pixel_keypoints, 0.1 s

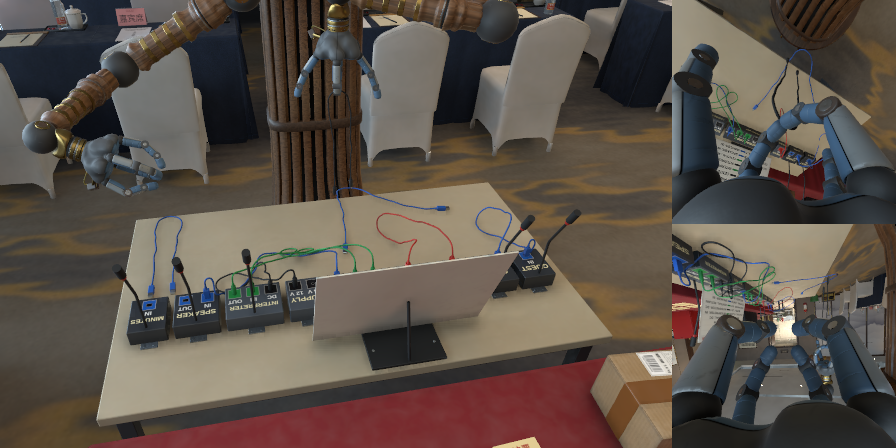R -482 -132 1367, 90 30 31, 28 -95 11, 37, tips 0 -28 179, 29 0 179, 0 29 179, -29 0 179. L 5 -379 1485, 0 80 60, 5 -60 80, 0, tips 0 6 162, 116 0 177, 0 -8 162, -115 0 177. Base. Camera 965, 0 -80 -60

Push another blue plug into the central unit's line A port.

R273402500316442500323408500t500499499i500500500m500500500r501500500 L501242500t500488490i500500500m500518484r500500500 B500500500
